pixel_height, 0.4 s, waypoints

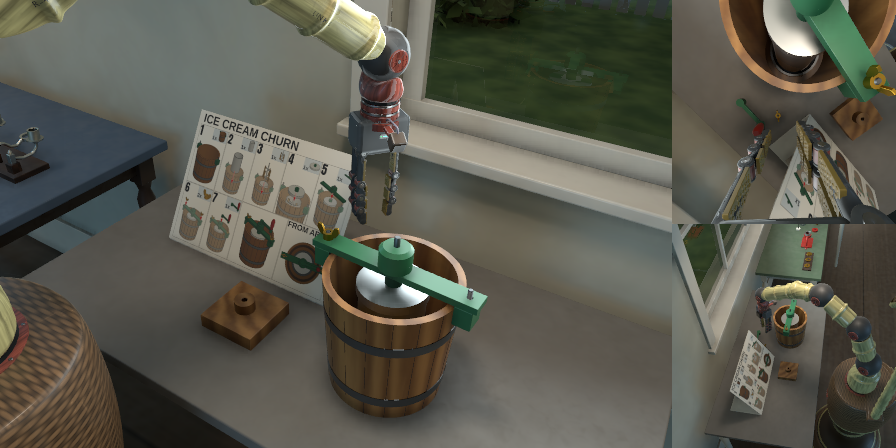R 79 578 907, 0 100 0, -94 0 -33, 41. Base. Camera 809, 1 56 83, 100 -2 0

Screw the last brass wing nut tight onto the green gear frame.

R377224178500448500500 B500500500
